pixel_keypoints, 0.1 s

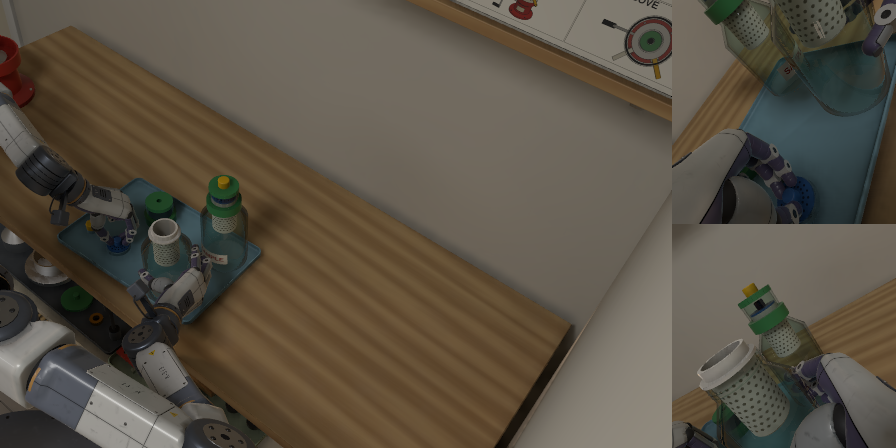R -317 75 1297, -51 -41 76, 85 -38 36, 90, tips 15 -3 124, 21 104 125, 4 99 126, -13 96 121, -28 97 106. L -450 30 1404, -11 68 72, -95 15 -29, 11, tips 16 -35 124, 23 -63 125, 6 -58 125, -10 -40 64, -21 -39 58. Base. Camera 1111, 11 -68 -72

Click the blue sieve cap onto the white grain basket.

R355603500310572502356542498t500520501i500494502m500492500r500498500l500501500 L274459500277521501287520499t500490496i500504499m500507497r500500497l501500497 B500500500
